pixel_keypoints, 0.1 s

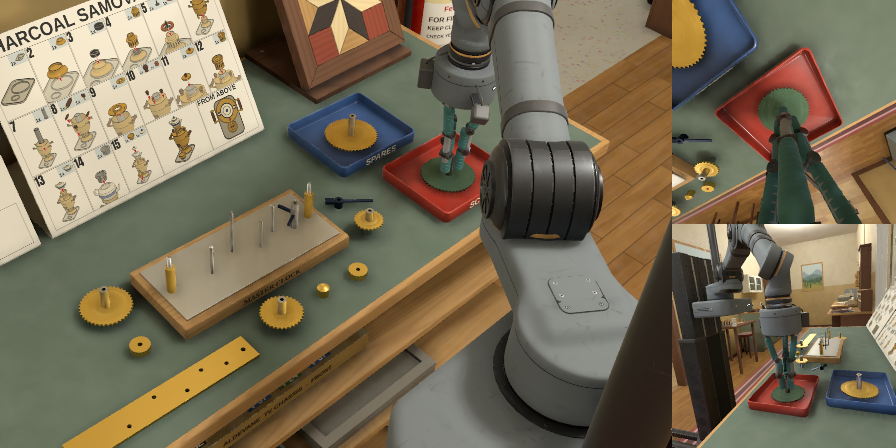R 188 -103 1578, -6 73 68, 61 -51 60, 11. Base. Camera 1017, 5 -74 -67

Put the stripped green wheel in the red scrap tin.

R623316500605415498620396503 B500500500
